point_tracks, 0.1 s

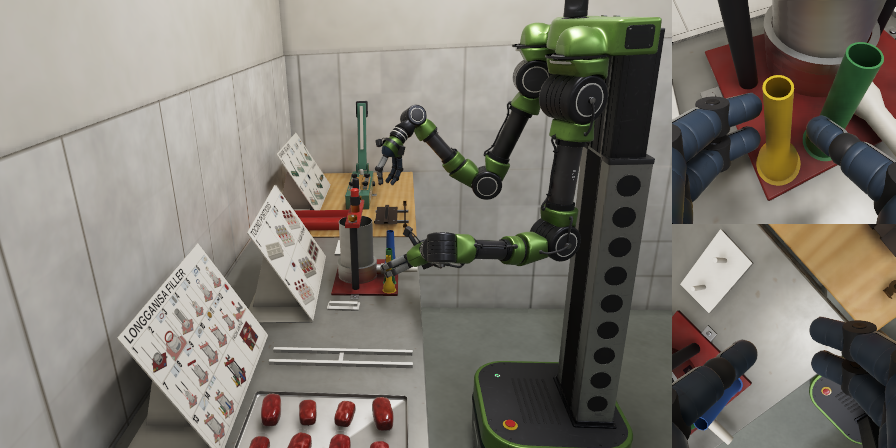R 175 -154 1907, -18 93 33, 71 -11 70, 32, tips 0 -25 146, 12 24 147, -12 24 146. L 159 125 1576, -67 37 65, 59 -27 76, 27, tips 0 23 145, 12 -22 147, -12 -22 147. Base. Camera 1567, -5 -93 -36
0: (392.6, 145.6, 1.868)
1: (380.2, 179.4, 1.889)
2: (389.9, 178.6, 1.926)
3: (0.000, -0.025, 0.146)
4: (0.012, 0.024, 0.147)
5: (-0.012, 0.024, 0.146)
10: (422.0, 252.3, 1.498)
11: (394.2, 263.6, 1.594)
12: (385.7, 269.0, 1.558)
13: (0.000, 0.023, 0.145)
14: (0.012, -0.022, 0.147)
15: (-0.012, -0.022, 0.147)
base: (0.000, 0.000, 0.000)

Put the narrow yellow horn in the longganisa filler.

0: (392.6, 145.7, 1.868)
1: (380.1, 179.4, 1.889)
2: (389.8, 178.7, 1.926)
10: (428.2, 249.8, 1.484)
11: (400.1, 261.1, 1.581)
12: (391.0, 267.0, 1.542)
13: (0.000, 0.027, 0.145)
14: (0.012, -0.026, 0.147)
15: (-0.012, -0.026, 0.147)
